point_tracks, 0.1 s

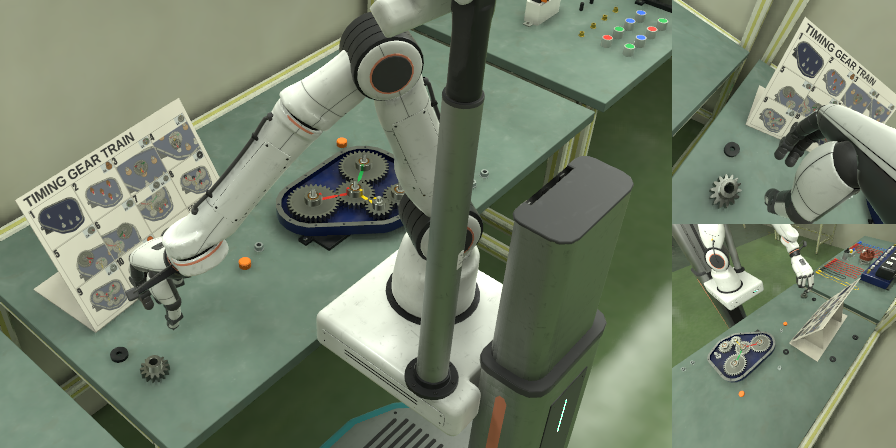R -318 156 1624, 0 73 68, -61 -54 58, 46, tips 21 33 177, 34 100 178, 9 100 178, -14 57 94, -31 55 84. Base. Camera 1322, 0 -74 -67
0: (152.6, 262.1, 1.543)
1: (170.8, 318.8, 1.605)
2: (152.8, 297.4, 1.643)
3: (0.021, 0.033, 0.177)
4: (0.034, 0.100, 0.178)
5: (0.009, 0.100, 0.178)
6: (-0.014, 0.057, 0.094)
7: (-0.031, 0.055, 0.084)
base: (0.000, 0.000, 0.000)

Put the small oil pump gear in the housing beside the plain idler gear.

0: (141.8, 290.7, 1.535)
1: (160.5, 347.3, 1.596)
2: (142.8, 325.3, 1.635)
7: (-0.030, 0.055, 0.084)
